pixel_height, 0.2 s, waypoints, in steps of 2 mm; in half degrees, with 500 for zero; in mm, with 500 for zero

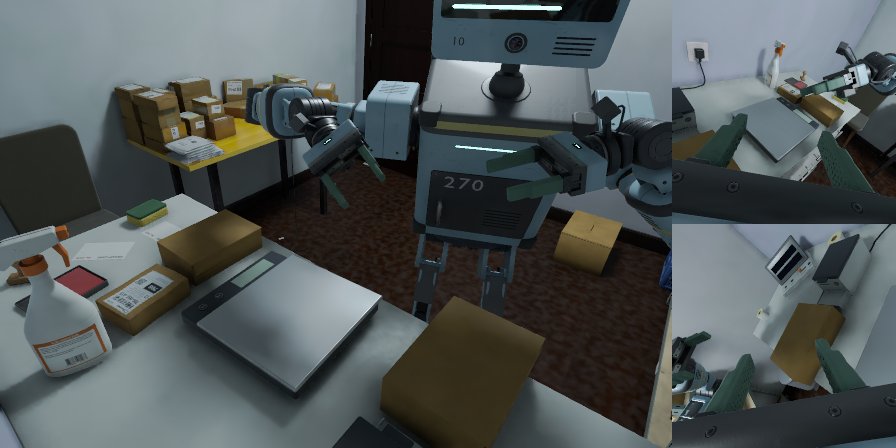R 41 314 630, 45 38 -81, -79 58 -17, 68. L 261 268 568, -96 27 -2, -3 -5 100, 79. Camera 1494, 0 53 85, 100 0 0

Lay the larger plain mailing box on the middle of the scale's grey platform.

R372198587511504496500 L508204597509498495500
